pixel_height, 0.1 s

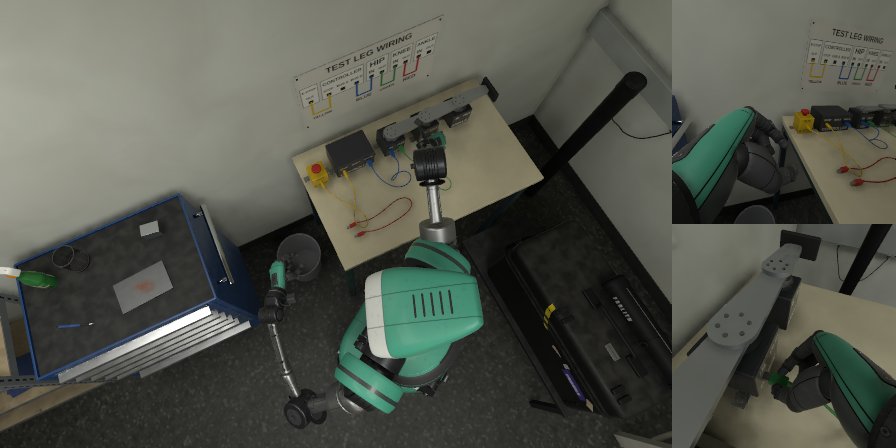R 286 1567 882, -25 88 41, 91 7 42, 4, tips 15 33 124, 16 59 126, 7 45 62, -10 43 56, -22 42 51. L -218 1417 340, 55 63 54, 46 31 -83, 13, tips 15 -27 124, 15 -67 125, 6 -43 74, -10 -40 66, -22 -39 60. Base. Camera 1620, -6 95 32, 100 6 0

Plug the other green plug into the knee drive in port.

R425138053500500500496t503528488i505472486m500500501r500500500l500500500 L297260203t500500500i500500500m500500500r500500500l500500500 B500500500
